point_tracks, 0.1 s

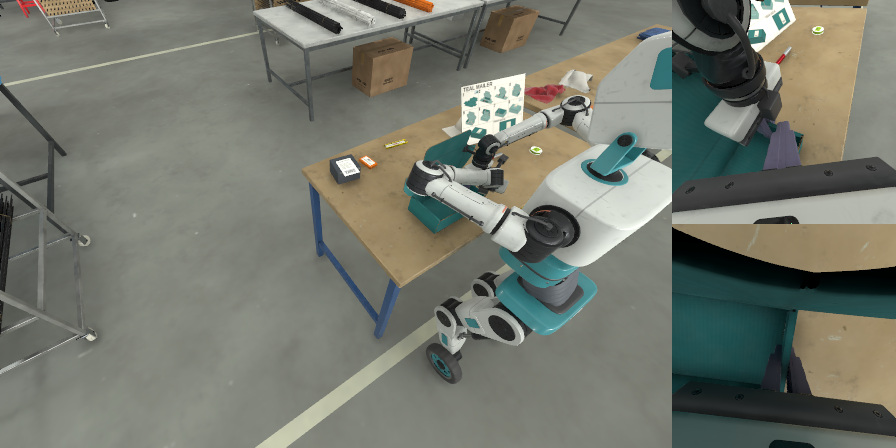R 595 -147 1288, 1 62 78, 85 -42 33, 9. L 613 -163 1180, 34 -4 94, 88 37 -30, 0. Base. Camera 1721, -1 -63 -78
0: (474.4, 171.0, 1.194)
1: (462.3, 192.3, 1.283)
2: (466.7, 189.9, 1.292)
10: (485.2, 181.6, 1.067)
11: (483.0, 185.1, 1.177)
12: (478.1, 183.6, 1.183)
base: (0.000, 0.000, 0.000)

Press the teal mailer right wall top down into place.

0: (474.2, 171.2, 1.195)
1: (462.5, 192.5, 1.284)
2: (466.6, 190.2, 1.293)
10: (485.0, 181.6, 1.068)
11: (482.8, 185.1, 1.178)
12: (477.9, 183.6, 1.184)
